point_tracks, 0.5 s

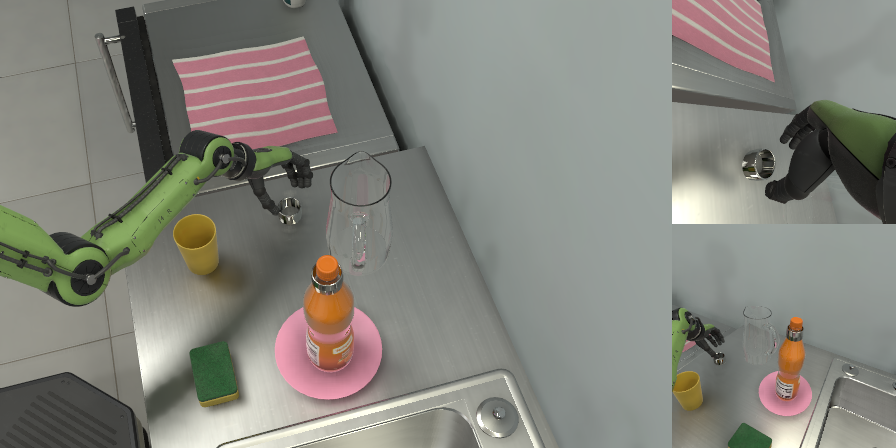R -94 -54 1454, 36 70 62, 53 -70 48, 57, tips 15 11 124, 21 83 126, 4 83 125, -13 83 122. Camera 1232, -1 -57 -82
0: (256.2, 144.0, 1.380)
1: (272.3, 208.0, 1.436)
2: (295.5, 179.4, 1.473)
3: (0.015, 0.011, 0.124)
4: (0.021, 0.083, 0.126)
5: (0.004, 0.083, 0.125)
6: (-0.013, 0.083, 0.122)

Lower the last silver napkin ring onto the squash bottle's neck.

0: (256.4, 144.7, 1.381)
1: (272.6, 208.4, 1.438)
2: (295.7, 179.7, 1.474)
4: (0.021, 0.082, 0.126)
6: (-0.012, 0.084, 0.122)
